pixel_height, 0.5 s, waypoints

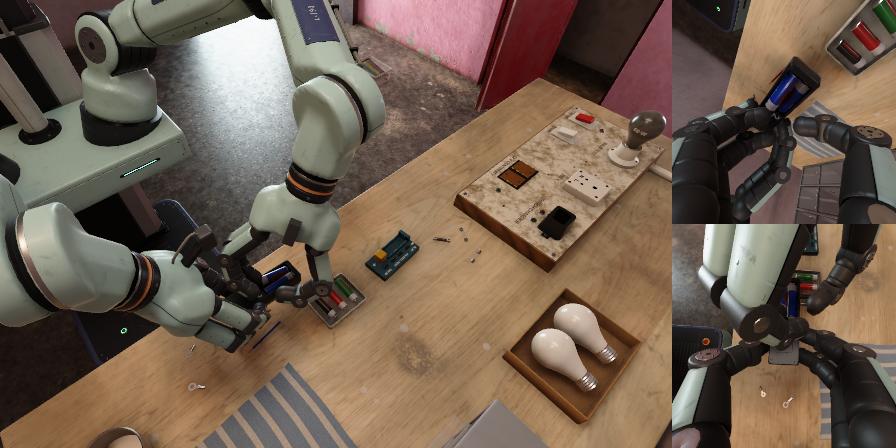R -143 517 263, 37 88 31, 65 0 -76, 31, tips 0 -27 176, 15 27 178, -15 25 177. L -101 505 274, -37 87 -32, 93 31 -21, 22, tips 0 22 159, 15 -24 161, -15 -20 160. Camera 625, 0 78 62, 100 0 0

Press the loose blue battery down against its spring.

R237303110500500499485t500531487i500473490m500477492 L265296114499500500497t500500500i500506498m500500500
